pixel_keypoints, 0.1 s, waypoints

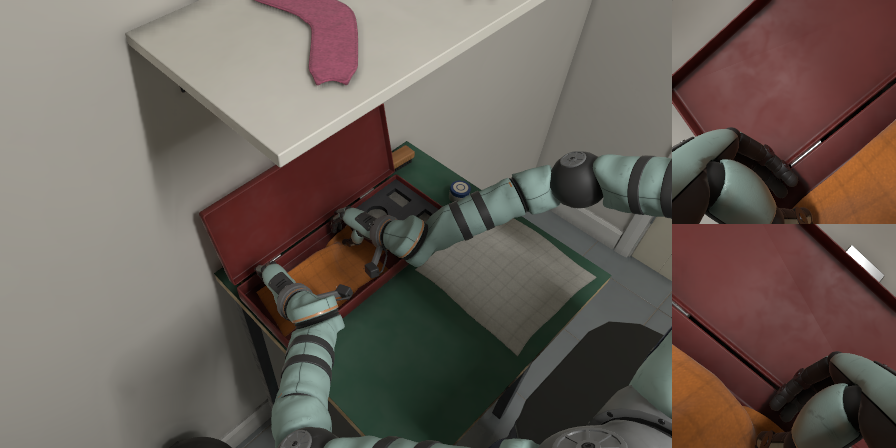R 11 22 1132, -36 37 86, -57 -81 11, 20, tips 13 23 104, 18 56 105, 4 56 105. L -117 114 1062, -18 24 95, 66 75 -6, 20, tips 12 -23 104, 18 -56 105, 3 -56 105. Base. Camera 919, -4 -64 -77

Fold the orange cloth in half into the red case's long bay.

R529463469515517470501491473t500497500i500503500m500503500 L443548460448586461432558465t500503500i500497500m500497500 B500500500
